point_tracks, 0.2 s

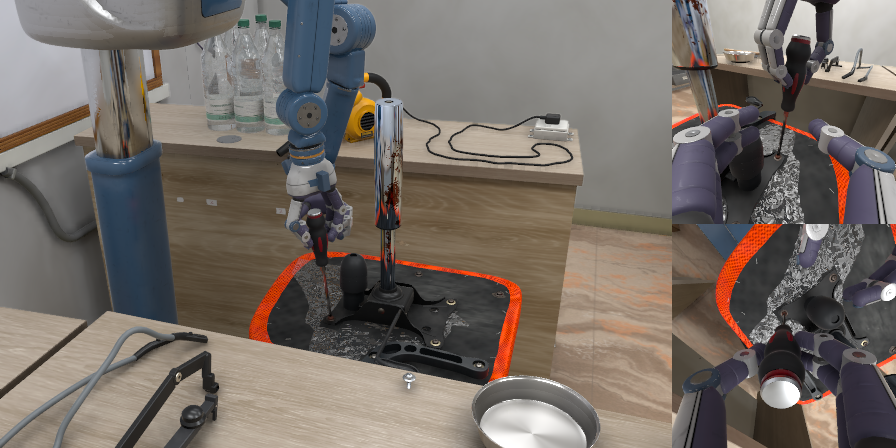R -31 21 1238, 11 89 44, 78 -36 52, 25, tips 0 -24 145, 12 18 146, -12 18 146. L -26 11 1335, 8 54 -84, -100 5 -6, 50, tips 0 34 145, 12 -33 147, -12 -33 147. Camera 1364, -2 -91 -42
0: (309.3, 173.2, 1.185)
1: (307.8, 239.2, 1.227)
2: (327.6, 230.1, 1.250)
3: (0.000, -0.024, 0.145)
4: (0.012, 0.018, 0.146)
5: (-0.012, 0.018, 0.146)
10: (318.2, 197.2, 1.436)
11: (303.7, 229.4, 1.333)
12: (339.7, 227.6, 1.337)
13: (0.000, 0.034, 0.145)
14: (0.012, -0.033, 0.147)
15: (-0.012, -0.033, 0.147)

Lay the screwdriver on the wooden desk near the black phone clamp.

0: (308.7, 173.6, 1.186)
1: (311.0, 238.1, 1.231)
2: (323.8, 231.7, 1.248)
3: (0.000, 0.000, 0.135)
4: (0.012, 0.000, 0.139)
5: (-0.012, -0.001, 0.138)
10: (318.1, 197.2, 1.436)
11: (303.6, 229.4, 1.333)
12: (339.6, 227.6, 1.337)
